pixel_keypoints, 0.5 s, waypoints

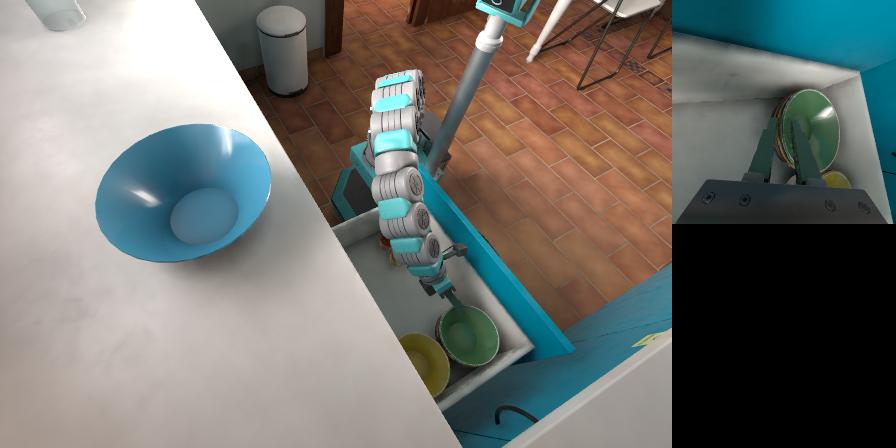R 311 208 828, 57 65 49, 18 49 -86, 20. Camera 1418, 4 -49 -87

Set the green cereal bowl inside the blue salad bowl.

R600580501618616491621624511
